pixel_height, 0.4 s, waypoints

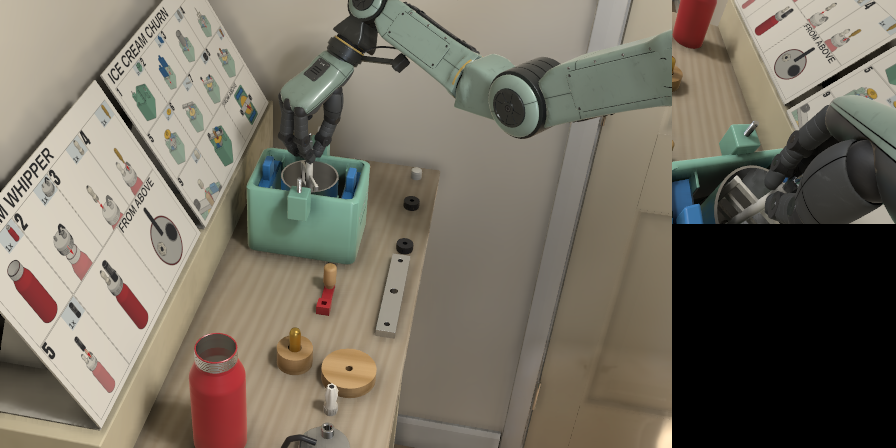R -8 880 1364, -2 100 -4, -83 -4 -56, 1, tips 20 45 148, 31 65 149, 8 66 149, -14 51 69. Camera 1068, 2 60 80, 100 -4 0

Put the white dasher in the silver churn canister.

R310159168500500500499t500504499i499498499m500497499r500500499
